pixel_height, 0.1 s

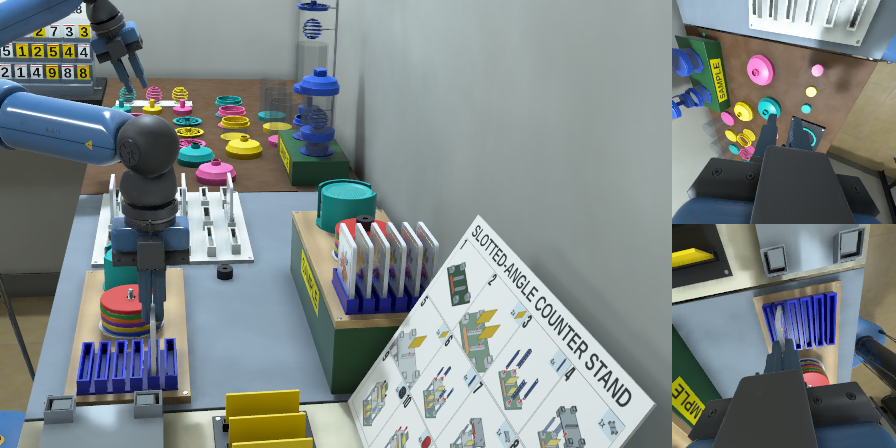R -213 533 1019, 0 100 0, -98 0 -19, 5. L -404 419 1828, 33 92 20, -92 36 -12, 22. Base. Camera 630, 2 37 93, 100 -5 0

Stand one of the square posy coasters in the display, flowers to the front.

R152309096500500500515 L135083211 B500500500
